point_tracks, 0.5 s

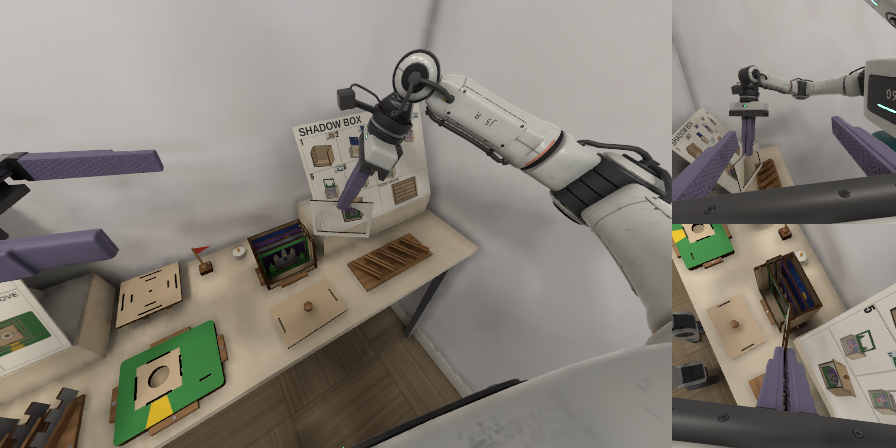R 17 -47 494, -38 64 66, 7 -70 71, 3. L -203 -29 216, 96 -14 25, 28 65 -71, 128. Base. Camera 557, 0 -72 -70
0: (369.2, 156.0, 0.414)
1: (342.5, 205.0, 0.486)
2: (343.0, 198.4, 0.502)
10: (-47.7, 209.1, 0.186)
11: (84.9, 249.8, 0.164)
12: (147.9, 158.7, 0.268)
base: (0.000, 0.000, 0.000)

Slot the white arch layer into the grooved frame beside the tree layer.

0: (322.6, 146.2, 0.419)
1: (304.9, 200.6, 0.479)
2: (303.0, 195.2, 0.493)
10: (-48.2, 209.4, 0.186)
11: (84.8, 250.0, 0.164)
12: (147.6, 158.7, 0.268)
